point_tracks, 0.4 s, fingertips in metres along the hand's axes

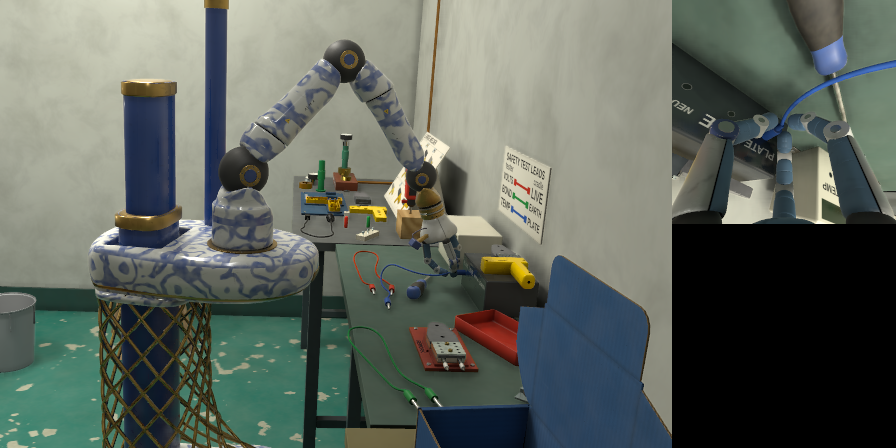R 283 115 1739, 32 91 26, -23 -20 95, 15, tips 0 -17 145, 12 7 145, -13 8 145. Base. Camera 573, 5 -97 -25
0: (435.7, 225.3, 1.707)
1: (451.9, 271.2, 1.722)
2: (446.5, 267.6, 1.755)
3 thumb: (0.000, -0.017, 0.145)
4 index: (0.012, 0.007, 0.145)
5 middle: (-0.013, 0.008, 0.145)
base: (0.000, 0.000, 0.000)

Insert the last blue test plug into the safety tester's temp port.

0: (424.6, 215.0, 1.697)
1: (443.0, 263.0, 1.698)
2: (433.4, 256.3, 1.760)
3 thumb: (0.000, -0.032, 0.147)
4 index: (0.027, 0.016, 0.147)
5 middle: (-0.027, 0.016, 0.147)
